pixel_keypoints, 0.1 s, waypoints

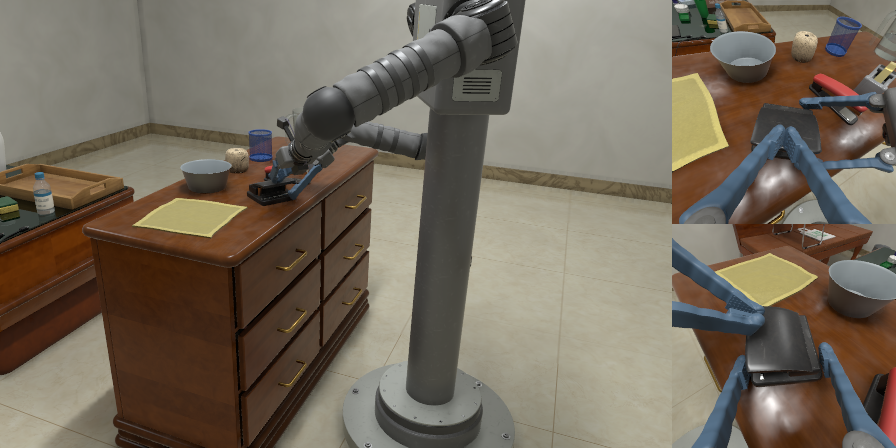R -153 -115 1662, -72 68 -11, -56 -49 67, 99. L -166 -133 1592, -46 32 83, 82 -20 53, 0. Camera 956, 2 -92 -38

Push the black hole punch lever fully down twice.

R477400501456453503437428499 L457411505443438504437440504
